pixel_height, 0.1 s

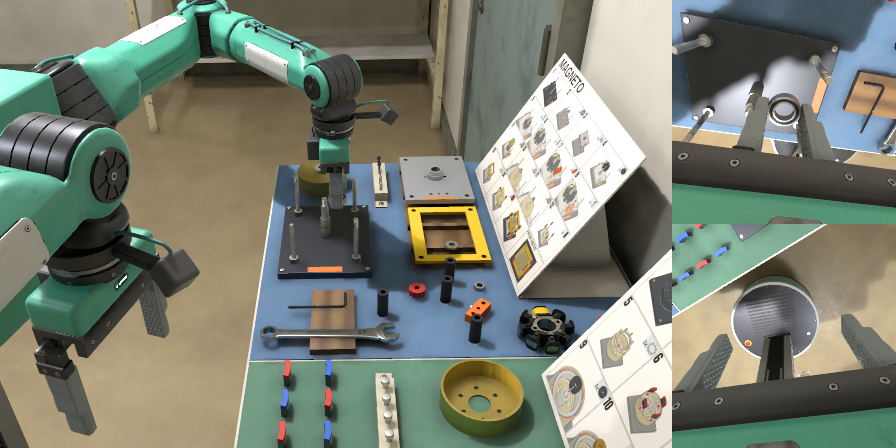R -203 446 427, 0 100 0, -31 0 -95, 110. L -13 617 988, 1 100 -1, -1 -1 -100, 30. Base. Camera 731, -1 57 82, 100 2 0

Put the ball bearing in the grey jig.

R121368285 L324188108501500501470 B500500500
